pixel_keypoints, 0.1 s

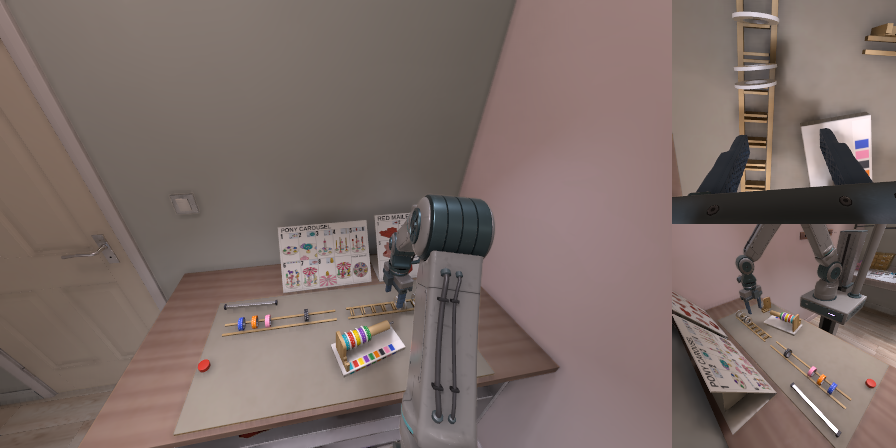R 205 256 793, 0 87 49, 30 47 -83, 66. Base. Camera 739, 0 -87 -50

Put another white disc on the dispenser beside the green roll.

R568562548556587544569612547 B500500500
